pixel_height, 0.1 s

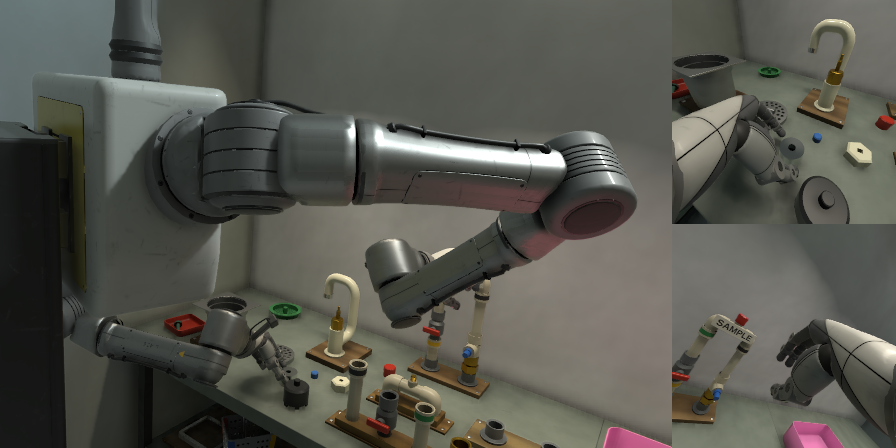R 285 342 952, 53 77 36, 64 -64 43, 37, tips 14 24 134, 26 77 136, 7 77 135, -11 44 71. L -63 601 1052, 60 79 13, 21 0 -98, 33, tips 13 -17 134, 16 -85 136, 7 -47 80, -11 -44 71. Base. Camera 633, 2 23 97, 100 -9 0

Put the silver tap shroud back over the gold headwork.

R462292291500500500499t500500500i500501500r500500500 L286373022500500500499t500499500i500500500m499500500r500500499 B500500500
